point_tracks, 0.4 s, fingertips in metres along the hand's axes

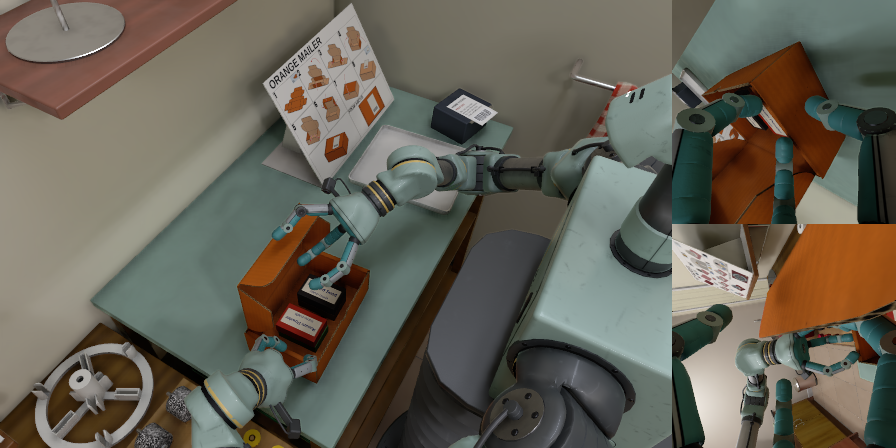R -59 58 859, -79 61 -2, 55 73 41, 98, tips 0 -58 147, 49 29 147, -49 28 147. L -81 245 910, 32 0 95, -34 93 12, 44, tips 0 30 146, 26 -15 147, -26 -14 147. Base. Camera 933, -1 -64 -76
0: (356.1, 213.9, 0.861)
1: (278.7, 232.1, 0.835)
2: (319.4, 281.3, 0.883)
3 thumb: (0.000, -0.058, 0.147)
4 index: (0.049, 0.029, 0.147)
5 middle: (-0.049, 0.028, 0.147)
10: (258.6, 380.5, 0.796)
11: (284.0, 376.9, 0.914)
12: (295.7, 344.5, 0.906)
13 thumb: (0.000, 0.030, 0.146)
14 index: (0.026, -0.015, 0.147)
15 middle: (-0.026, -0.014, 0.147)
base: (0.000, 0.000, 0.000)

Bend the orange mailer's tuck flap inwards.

0: (360.6, 192.3, 0.820)
1: (286.6, 228.1, 0.833)
2: (343.9, 270.7, 0.847)
3 thumb: (0.000, -0.057, 0.147)
4 index: (0.049, 0.029, 0.146)
10: (259.0, 377.7, 0.792)
11: (285.1, 373.5, 0.908)
12: (295.0, 346.4, 0.904)
14 index: (0.017, 0.005, 0.140)
15 middle: (-0.025, -0.005, 0.146)
